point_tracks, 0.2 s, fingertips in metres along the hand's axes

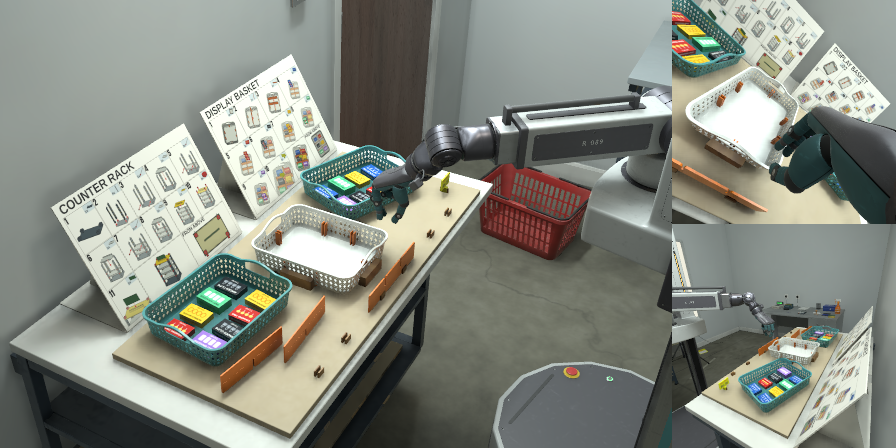R 115 -20 1793, -1 82 57, -85 -30 43, 18, tips 15 30 122, 23 62 123, 6 62 123, -8 31 79, -19 33 71. Base. Camera 1139, 1 -83 -56
0: (389.0, 167.4, 1.725)
1: (394.1, 216.4, 1.785)
2: (379.2, 211.4, 1.801)
3 thumb: (0.015, 0.030, 0.122)
4 index: (0.023, 0.062, 0.123)
5 middle: (0.006, 0.062, 0.123)
6 ring: (-0.008, 0.031, 0.079)
7 little: (-0.019, 0.033, 0.071)
base: (0.000, 0.000, 0.000)

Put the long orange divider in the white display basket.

0: (394.0, 186.1, 1.702)
1: (398.1, 234.9, 1.763)
2: (384.7, 230.6, 1.776)
3 thumb: (0.015, 0.034, 0.120)
4 index: (0.023, 0.060, 0.122)
5 middle: (0.006, 0.060, 0.122)
6 ring: (-0.009, 0.032, 0.078)
7 little: (-0.018, 0.032, 0.070)
